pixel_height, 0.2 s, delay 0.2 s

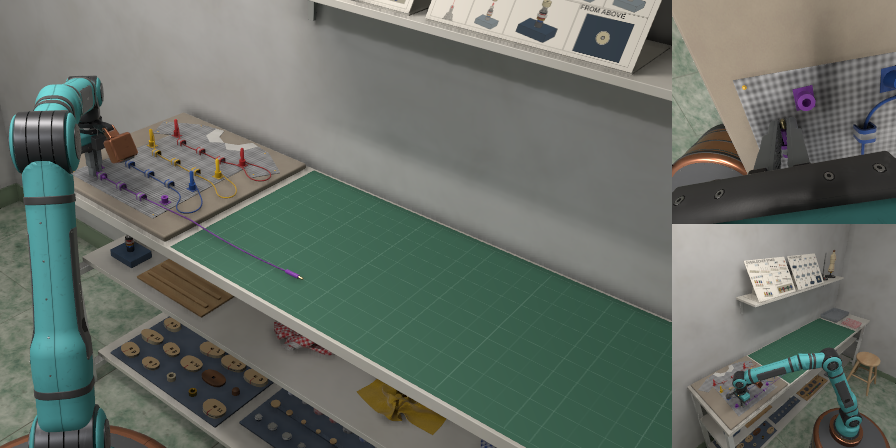R -614 1019 1868, 0 100 0, 64 0 77, 9. Base. Camera 1054, 2 53 85, 100 -4 0

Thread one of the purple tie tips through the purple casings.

R088166034500500500491 B500500500
